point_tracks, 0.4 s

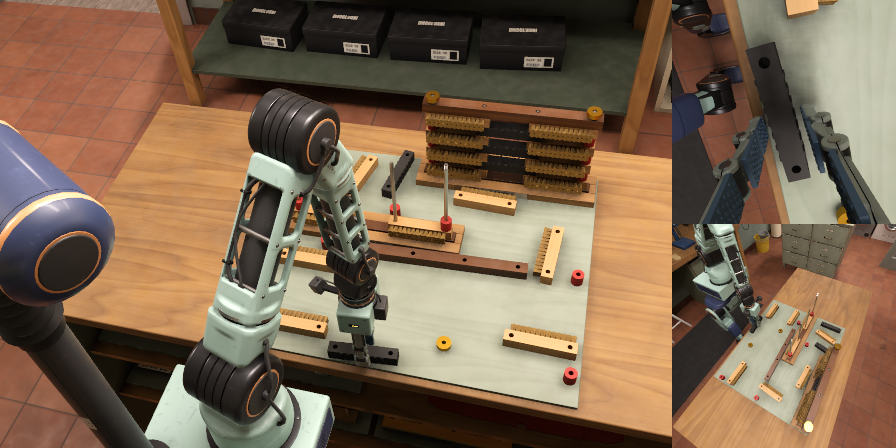R 57 240 1459, 11 64 76, 20 -76 62, 37. Base. Camera 2131, -11 -64 -76
0: (359.1, 312.3, 1.368)
1: (361.5, 359.5, 1.441)
2: (366.6, 334.0, 1.476)
base: (0.000, 0.000, 0.000)

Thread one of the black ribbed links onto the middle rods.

0: (359.1, 312.3, 1.368)
1: (363.2, 351.3, 1.452)
2: (365.0, 341.8, 1.465)
